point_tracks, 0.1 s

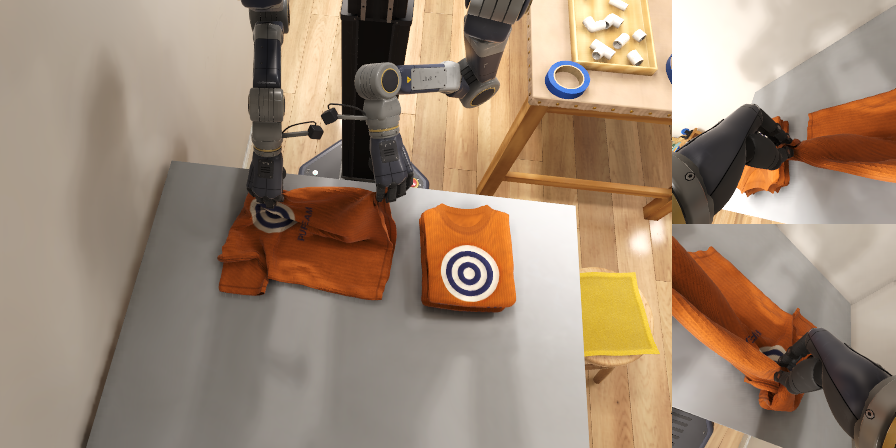R -134 -65 1152, 2 31 95, -14 94 -30, 0, tips 15 37 125, 21 51 126, 5 52 125, -12 47 122, -27 49 109. L 97 -61 1045, 5 54 84, -20 -82 54, 0, tips 14 -38 124, 21 -50 126, 5 -48 125, -13 -47 121, -28 -49 109. Base. Camera 1890, -1 -39 -92
0: (269.7, 174.2, 1.038)
1: (278.2, 190.9, 1.155)
2: (276.7, 198.9, 1.149)
3: (0.015, 0.037, 0.125)
4: (0.021, 0.051, 0.126)
5: (0.005, 0.052, 0.125)
6: (-0.012, 0.047, 0.122)
7: (-0.027, 0.049, 0.109)
10: (383.0, 157.0, 0.944)
11: (380.0, 190.2, 1.050)
12: (382.4, 197.7, 1.039)
13: (0.014, -0.038, 0.124)
14: (0.021, -0.050, 0.126)
15: (0.005, -0.048, 0.125)
16: (-0.013, -0.047, 0.121)
17: (-0.028, -0.049, 0.109)
base: (0.000, 0.000, 0.000)

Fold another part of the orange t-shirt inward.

0: (270.1, 174.3, 1.039)
1: (278.5, 191.0, 1.156)
2: (277.1, 199.0, 1.150)
3: (0.022, 0.082, 0.097)
4: (0.018, 0.024, 0.111)
5: (0.005, 0.038, 0.118)
6: (-0.012, 0.048, 0.122)
7: (-0.027, 0.050, 0.109)
10: (383.3, 156.9, 0.944)
11: (380.3, 190.2, 1.050)
12: (382.7, 197.6, 1.040)
13: (0.021, -0.082, 0.097)
14: (0.018, -0.024, 0.111)
15: (0.005, -0.036, 0.118)
